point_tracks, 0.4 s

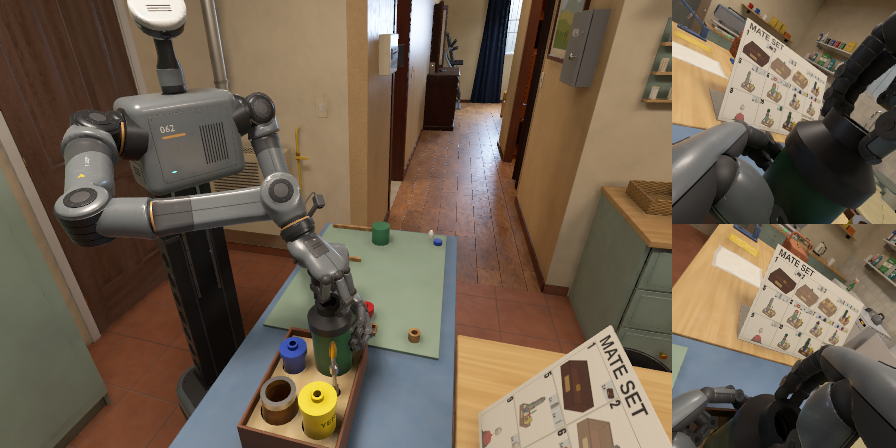R -9 144 696, 4 89 46, 70 30 -65, 45, tips 12 15 124, 26 74 124, 6 78 125, -14 43 56. L -2 229 748, -43 71 -56, -88 -19 44, 74, tips 17 -1 124, 28 -91 125, 6 -91 125, -14 -43 56. Base. Camera 663, -4 -89 -46
0: (327.0, 244.2, 0.641)
1: (319.2, 291.1, 0.717)
2: (342.4, 305.8, 0.675)
3: (0.012, 0.015, 0.124)
4: (0.026, 0.074, 0.124)
5: (0.006, 0.078, 0.125)
6: (-0.014, 0.043, 0.056)
10: (356.9, 287.3, 0.815)
11: (314.3, 327.2, 0.768)
12: (354.4, 341.9, 0.727)
13: (0.017, -0.001, 0.124)
14: (0.028, -0.091, 0.125)
15: (0.006, -0.091, 0.125)
16: (-0.014, -0.043, 0.056)
base: (0.000, 0.000, 0.000)

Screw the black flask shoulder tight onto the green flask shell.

0: (327.6, 244.9, 0.641)
1: (317.7, 290.3, 0.721)
2: (345.3, 308.2, 0.670)
3: (0.013, 0.007, 0.123)
4: (0.027, 0.083, 0.124)
5: (0.006, 0.086, 0.125)
6: (-0.014, 0.042, 0.059)
10: (359.5, 283.7, 0.828)
11: (315.5, 322.1, 0.782)
12: (361.0, 337.9, 0.737)
13: (0.016, 0.006, 0.123)
14: (0.028, -0.099, 0.125)
15: (0.006, -0.100, 0.125)
16: (-0.014, -0.042, 0.059)
base: (0.000, 0.000, 0.001)
